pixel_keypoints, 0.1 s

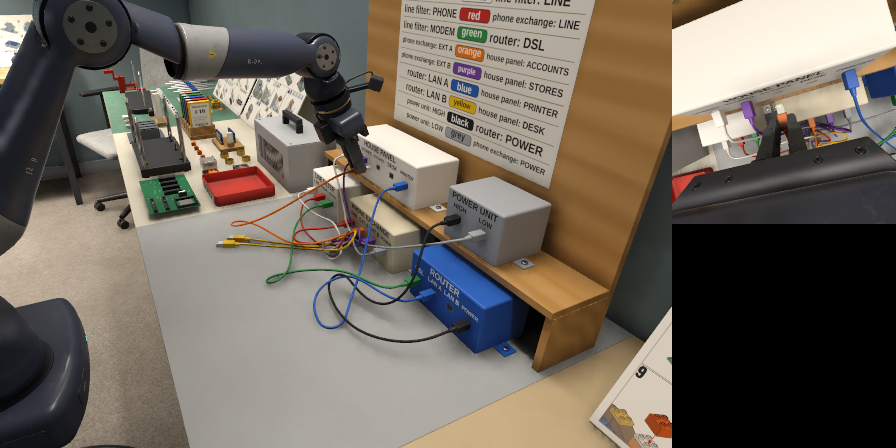R 41 -115 891, 35 73 59, 45 43 -79, 13. Base. Camera 486, 1 -88 -48

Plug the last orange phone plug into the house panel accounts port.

R501329501520407496525412507 B500500500
